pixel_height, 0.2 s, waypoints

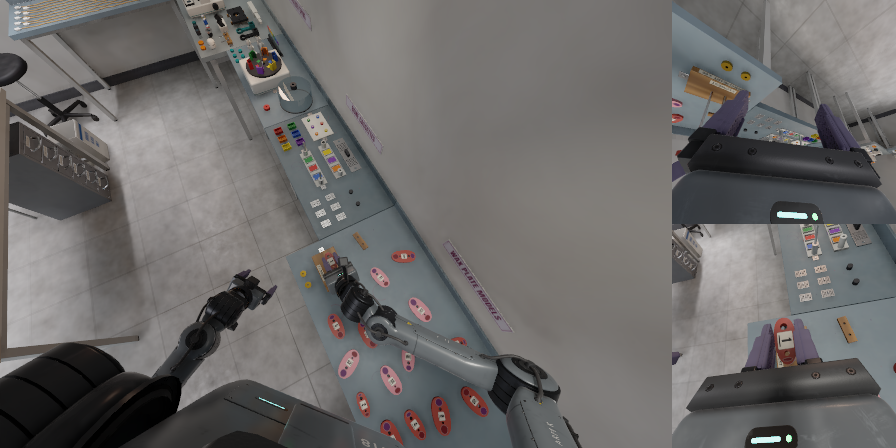R -19 773 173, -35 62 70, 90 0 45, 29. L -255 801 104, 9 90 43, -86 -15 48, 94. Base. Camera 984, 0 93 36, 100 0 0

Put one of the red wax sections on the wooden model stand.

R328256208500500500471 L259281183500500500500 B500500500
